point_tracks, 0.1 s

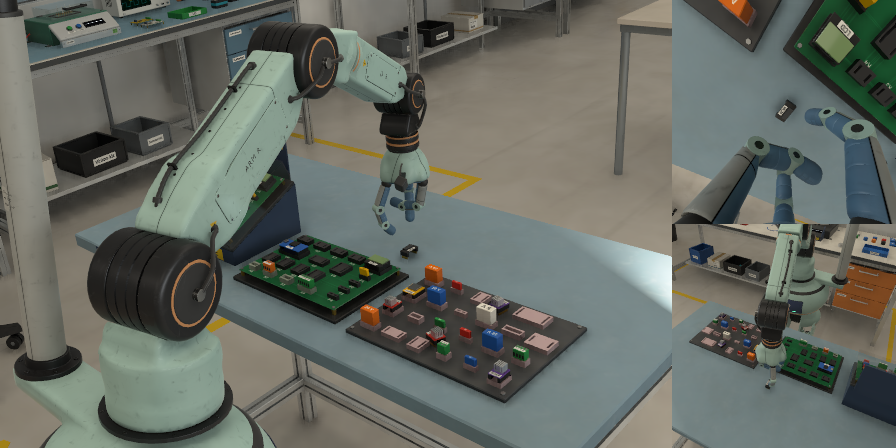R 136 -3 1567, 10 91 41, -79 -18 59, 51, tips 0 29 102, 31 18 147, -31 18 147. Base. Camera 740, -9 -90 -43
0: (403.1, 161.9, 1.518)
1: (423.5, 225.0, 1.547)
2: (391.9, 218.3, 1.588)
3: (0.000, 0.029, 0.102)
4: (0.031, 0.018, 0.147)
5: (-0.031, 0.018, 0.147)
base: (0.000, 0.000, 0.000)

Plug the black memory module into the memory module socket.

0: (404.4, 162.8, 1.518)
1: (423.4, 226.1, 1.548)
2: (391.9, 218.6, 1.589)
4: (0.030, 0.018, 0.147)
